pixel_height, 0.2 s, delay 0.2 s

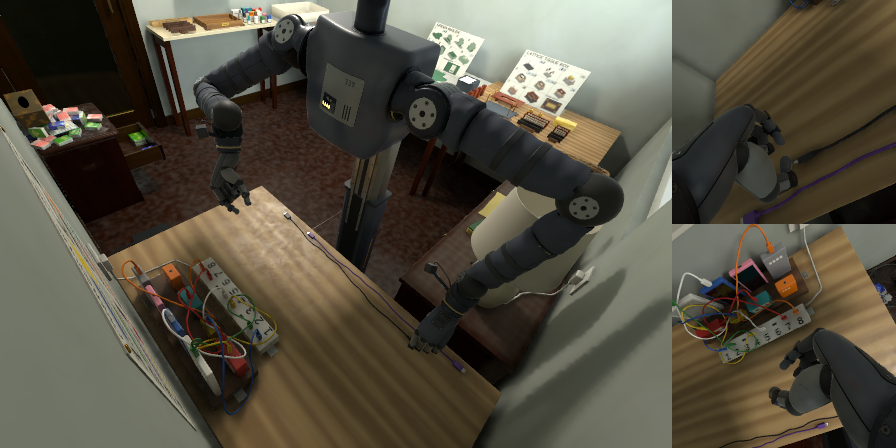R -177 590 605, 62 59 -51, -72 69 -8, 15, tips 15 26 124, 15 68 125, 7 43 74, -10 40 66, -22 39 60. L 325 816 369, 0 100 0, 71 0 70, 8, tips 17 -31 106, 18 -63 108, 7 -44 74, -10 -40 66, -21 -39 59. Base. Camera 856, 9 72 69, 99 -12 0

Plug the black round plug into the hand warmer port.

R240204266500500500501t500499500i499500500m499500499r500500500l500500500 L412341003500508499499t500500500i500501500m500500500l501500500 B500500500
